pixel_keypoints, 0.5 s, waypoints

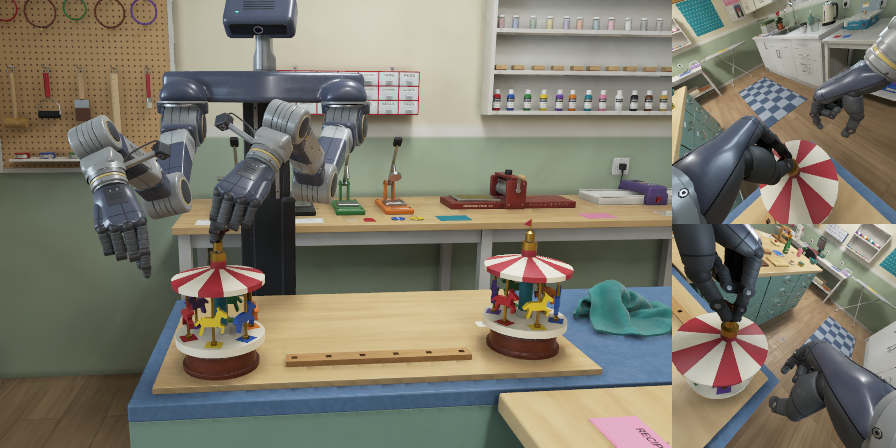R -319 68 990, 15 95 28, 44 19 -88, 23, tips 15 20 125, 16 73 125, 6 44 74, -10 40 66, -21 39 59. L -198 18 1000, -35 91 22, 22 -15 96, 0, tips 15 -41 124, 17 -53 126, 6 -44 69, -10 -41 61, -22 -40 56. Base. Camera 470, 1 -98 -21

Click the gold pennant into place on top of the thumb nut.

R290457498306556500310567496t500500500i500500500m500500500r500501499l500500500 L404437503385534506381538506t502488496i502516493m500500501r500500500l501500501 B500500500
